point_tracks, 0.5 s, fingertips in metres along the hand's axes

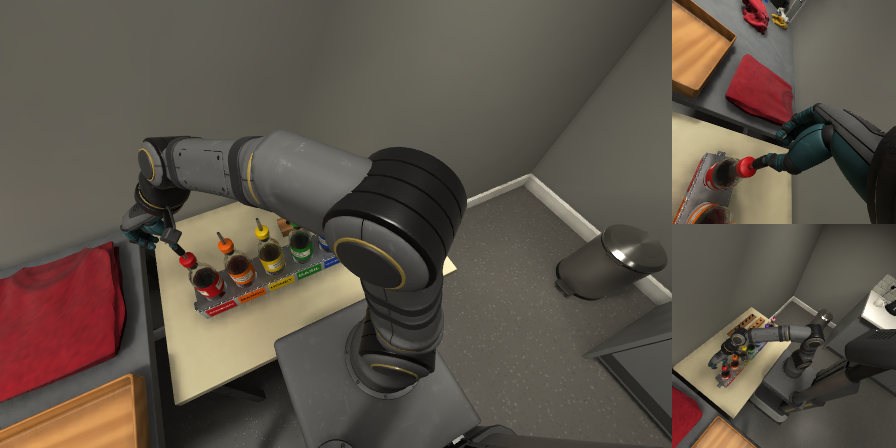R -319 34 527, 0 56 83, -100 0 0, 24, tips 14 21 104, 18 58 105, 3 57 105. Base. Camera 733, 0 -56 -83
0: (120.3, 200.6, 0.428)
1: (172.7, 241.8, 0.527)
2: (148.6, 241.8, 0.527)
3 thumb: (0.014, 0.021, 0.104)
4 index: (0.018, 0.058, 0.105)
5 middle: (0.003, 0.057, 0.105)
base: (0.000, 0.000, 0.000)

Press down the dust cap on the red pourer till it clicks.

0: (127.9, 207.5, 0.443)
1: (177.5, 246.4, 0.542)
2: (154.1, 246.4, 0.542)
3 thumb: (0.012, 0.021, 0.105)
5 middle: (0.003, 0.057, 0.106)
